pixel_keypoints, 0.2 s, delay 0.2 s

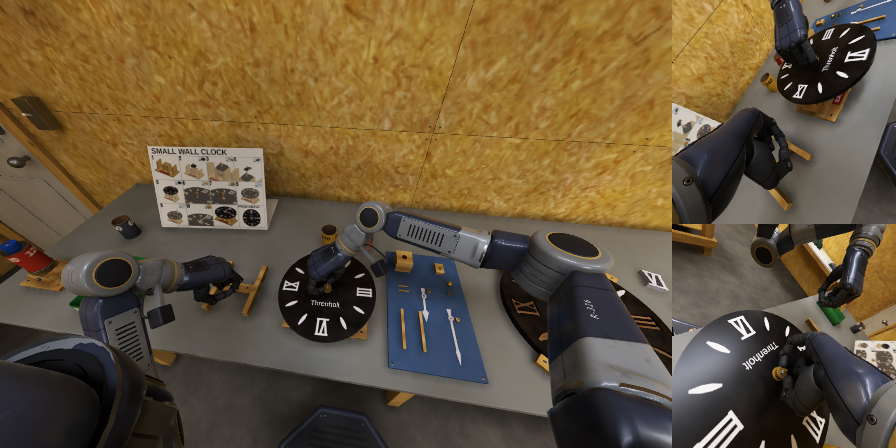R -27 163 581, -2 71 70, -96 19 -22, 0, tips 9 37 106, 25 57 109, 6 45 70, -10 42 62, -22 41 56. L -256 168 528, 0 71 70, -68 52 -52, 0, tips 17 -40 106, 20 -51 108, 6 -44 68, -10 -41 60, -22 -40 55. Base. Camera 635, 0 -71 -70

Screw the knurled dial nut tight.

R488550500t510504497i495495496m500500500l500500500 L371561500386611496396599503t501498499i500503499m500500500r500500499l500500500 B500500500
